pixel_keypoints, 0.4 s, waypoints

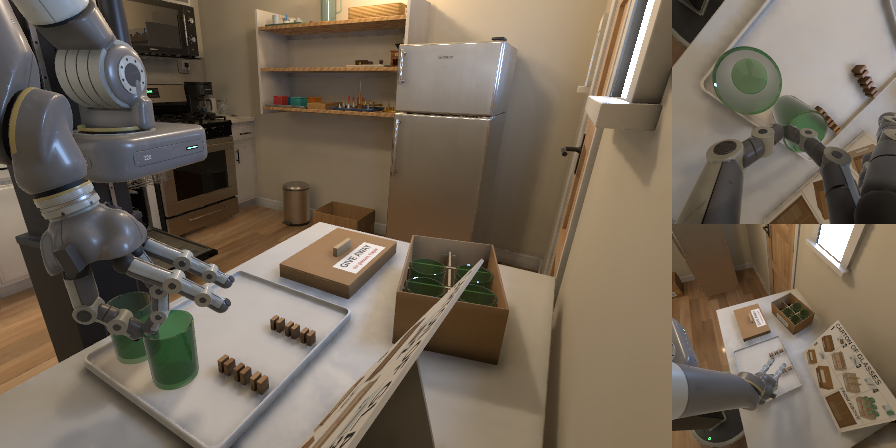R -272 139 507, 25 88 40, 95 -30 7, 0, tips 0 -12 175, 30 120 161, 0 8 177, -30 119 162. Base. Camera 421, 1 -93 -36

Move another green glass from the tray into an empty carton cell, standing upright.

R261523489t500520490i500487509m500472484r500487509 B500500500
